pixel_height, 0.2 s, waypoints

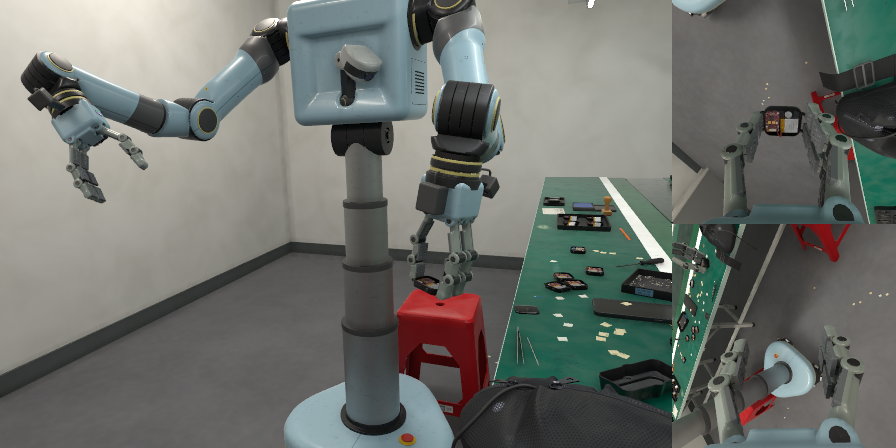R -363 66 756, 55 78 -31, -83 52 -18, 76. L 122 212 596, -17 98 6, 62 16 -77, 45. Camera 354, -1 20 98, 100 5 0

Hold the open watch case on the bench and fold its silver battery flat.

R118180288 L464292127501483494491
